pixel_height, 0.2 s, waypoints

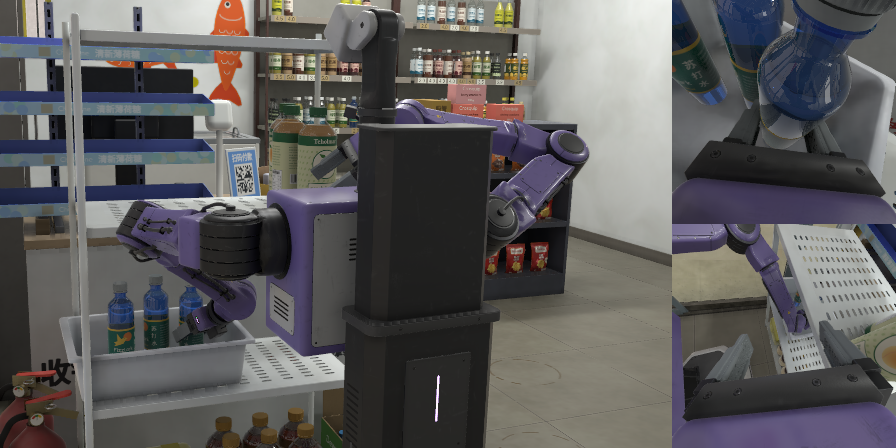R -20 215 1606, -79 62 3, -23 -33 91, 94. L -333 605 1799, -62 56 54, 66 0 75, 58. Camera 694, 0 18 98, 100 -2 0

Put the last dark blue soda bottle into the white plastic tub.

R323182480 L189331089500500500491
